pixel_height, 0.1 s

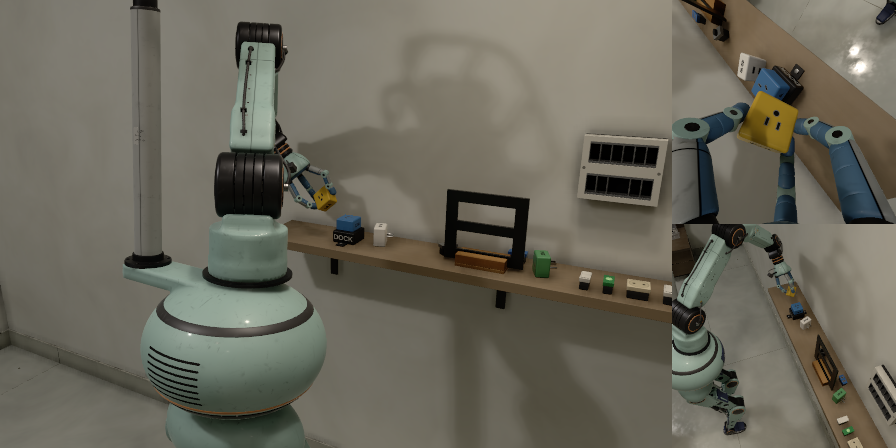R -50 428 1560, 61 77 -15, -70 62 35, 40, tips 0 -50 146, 12 12 147, -11 12 147. Base. Camera 533, 0 30 95, 100 1 0

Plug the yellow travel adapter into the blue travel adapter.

R326196119471475506486t500530494i499484496m502482495 B500500500
